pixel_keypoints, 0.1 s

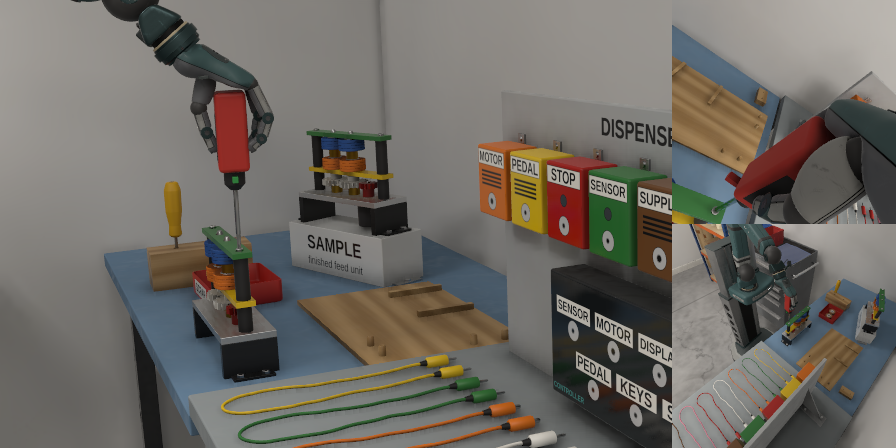R -140 -111 1446, 6 97 24, 99 -8 7, 36, tips 16 21 124, 20 71 125, 4 73 125. Base. Camera 1320, -6 -98 -20

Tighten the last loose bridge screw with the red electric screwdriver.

R390251501382386501412382501t504537486i500474492m501487496 B500500500
